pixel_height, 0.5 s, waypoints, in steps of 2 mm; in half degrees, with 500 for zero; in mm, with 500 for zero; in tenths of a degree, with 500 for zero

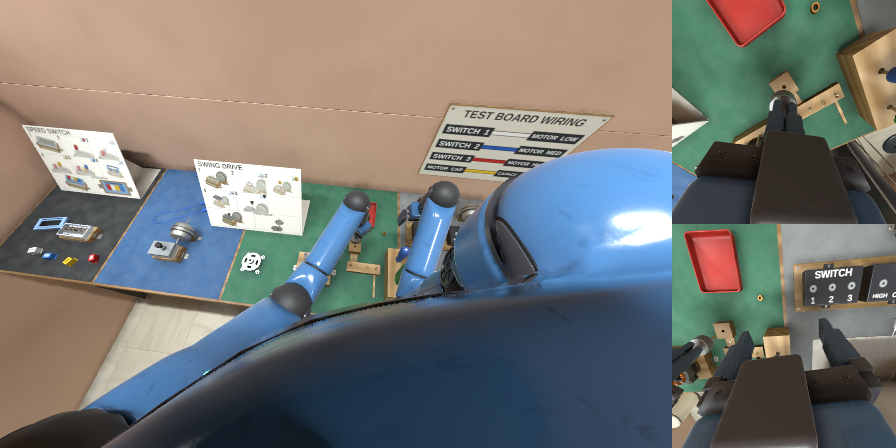R 279 692 395, 0 98 21, 100 0 -2, 94. L 77 749 375, 8 99 7, 63 0 -78, 8. Base. Camera 1740, 0 87 49, 100 0 0

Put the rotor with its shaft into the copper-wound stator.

R414220524 L338235523500473500493 B500500500
